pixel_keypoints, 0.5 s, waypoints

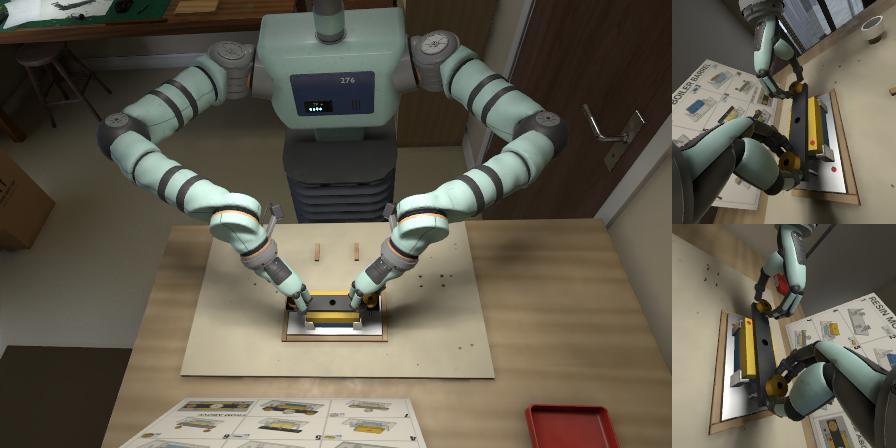R -79 141 775, 5 58 81, 70 56 -44, 26, tips 11 20 103, 20 59 105, 4 59 104. L 64 137 766, 8 58 81, 82 -50 28, 24, tips 12 -22 103, 20 -58 104, 5 -60 105. Base. Camera 1683, -7 -59 -81

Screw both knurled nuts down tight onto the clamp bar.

R447564499447615483468606514t502503501i500501501m501497501 L532559499531599500532615499t502481495i499509498m500509497 B500500500
